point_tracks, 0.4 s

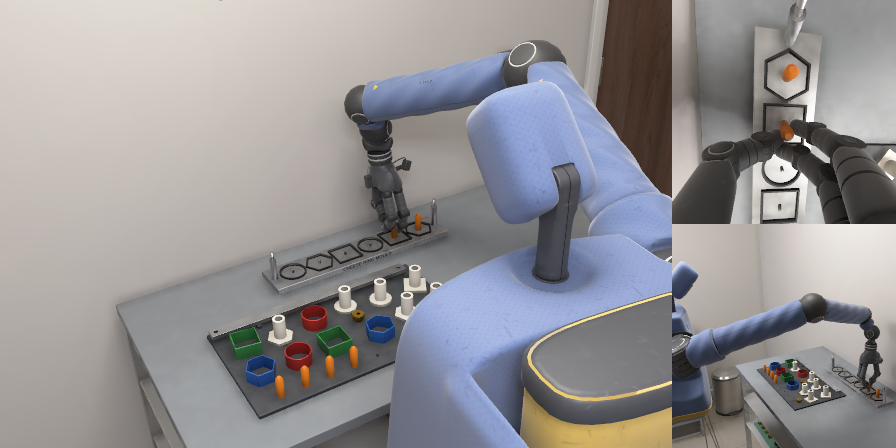R 139 2 1910, 17 88 44, 47 33 -82, 0, tips 0 -11 175, 15 16 179, -15 -2 173. Base. Camera 1822, -6 -86 -50
0: (382.8, 181.3, 1.856)
1: (387.2, 222.5, 1.918)
2: (391.3, 225.0, 1.902)
3: (0.000, -0.011, 0.175)
4: (0.015, 0.016, 0.179)
5: (-0.015, -0.002, 0.173)
base: (0.000, 0.000, 0.000)

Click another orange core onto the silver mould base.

0: (383.1, 186.9, 1.864)
1: (387.4, 227.8, 1.926)
2: (391.5, 230.4, 1.909)
3: (0.000, 0.015, 0.161)
4: (0.015, -0.013, 0.166)
5: (-0.015, -0.011, 0.167)
